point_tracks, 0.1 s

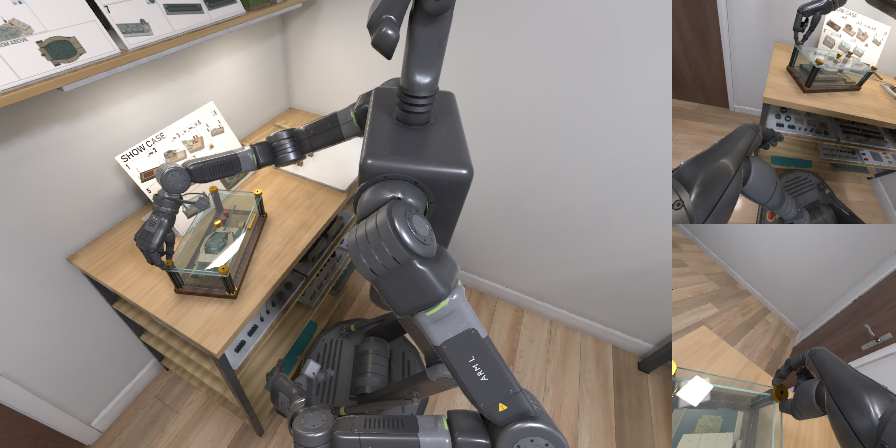R -434 99 861, -4 73 68, -45 59 -67, 2, tips 2 34 125, 28 58 125, 6 45 69, -10 42 62, -21 41 56. L -72 323 742, 31 -1 95, 95 2 -31, 96, tips 15 12 123, 21 -106 124, 4 -106 125, -13 -107 122, -28 -104 102. Base. Camera 804, 1 -71 -70
0: (151.6, 227.5, 0.780)
1: (170.3, 258.5, 0.869)
2: (163.6, 264.1, 0.854)
3: (0.002, 0.034, 0.125)
4: (0.028, 0.058, 0.125)
5: (0.006, 0.045, 0.069)
6: (-0.010, 0.042, 0.062)
7: (-0.021, 0.041, 0.056)
10: (277.3, 395.2, 0.628)
11: (327.5, 372.2, 0.724)
12: (279.4, 364.4, 0.760)
13: (0.015, 0.012, 0.123)
14: (0.021, -0.106, 0.124)
15: (0.004, -0.106, 0.125)
16: (-0.013, -0.107, 0.122)
17: (-0.028, -0.104, 0.102)
base: (0.000, 0.000, 0.000)

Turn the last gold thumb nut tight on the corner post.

0: (151.4, 227.7, 0.779)
1: (169.9, 258.9, 0.867)
2: (163.8, 264.1, 0.854)
3: (0.016, 0.045, 0.122)
4: (0.022, 0.048, 0.121)
5: (0.006, 0.045, 0.070)
7: (-0.022, 0.041, 0.056)
10: (277.2, 395.3, 0.628)
11: (327.5, 372.3, 0.724)
12: (279.4, 364.5, 0.760)
